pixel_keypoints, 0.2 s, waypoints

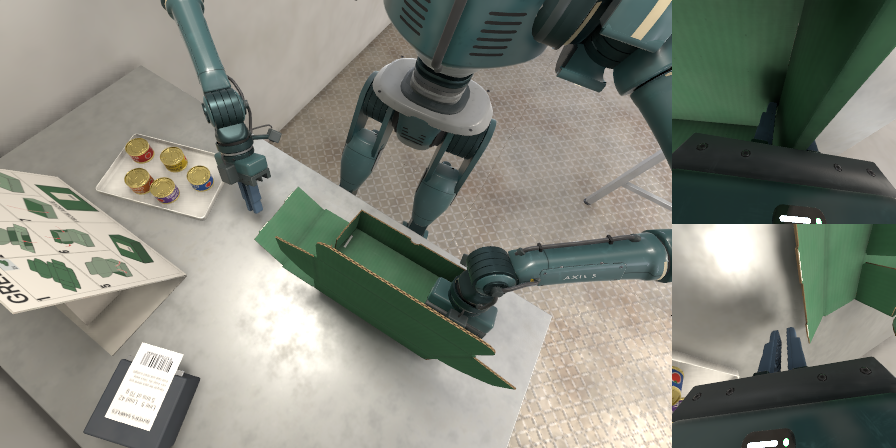R -179 -40 686, 11 80 59, 78 30 -55, 10. L 209 216 631, -14 69 71, 84 46 -28, 22. Base. Camera 670, 6 -43 -90

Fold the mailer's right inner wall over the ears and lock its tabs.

R407409534417478534427484531 L625611513609666510591648510 B499500500
